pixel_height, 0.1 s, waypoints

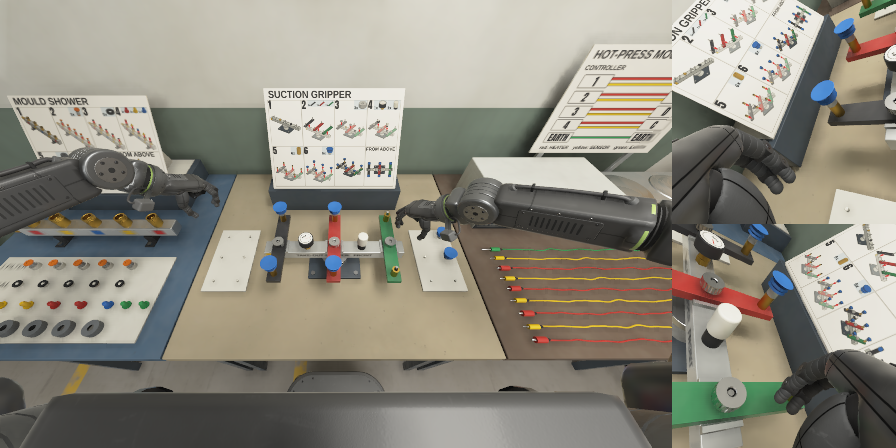R 198 486 357, -1 100 0, -71 -1 71, 49, tips 12 8 104, 20 70 105, 5 70 106, -8 34 56, -18 33 50. L -330 421 378, 0 100 0, -64 0 -77, 40, tips 13 -13 105, 20 -66 106, 5 -66 106, -8 -33 56, -18 -33 50. Base. Head 0 52. Camera 643, 0 79 61, 100 0 0

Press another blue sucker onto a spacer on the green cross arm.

R426224142500500499501t500500500i500500500m500500500r500500500l500499499 L204207221500500500501t500502500i500500500m500500500r500500498l501500499 B500500500 E501499
